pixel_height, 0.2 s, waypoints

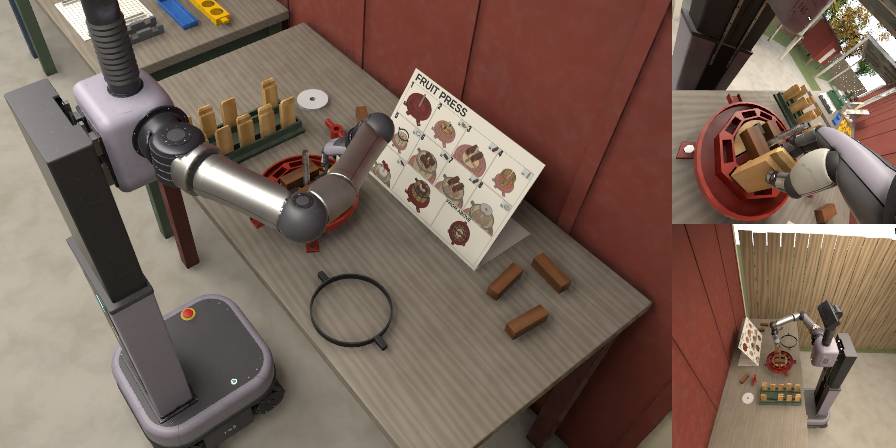R 1 1068 1051, 0 100 1, -81 0 59, 11, tips 13 28 104, 20 51 106, 5 52 105, -8 36 48. Base. Camera 1245, 0 77 64, 100 0 0

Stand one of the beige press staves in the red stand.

R334173174500501503489t502517493i498491497m499492497r500499501 B500500500
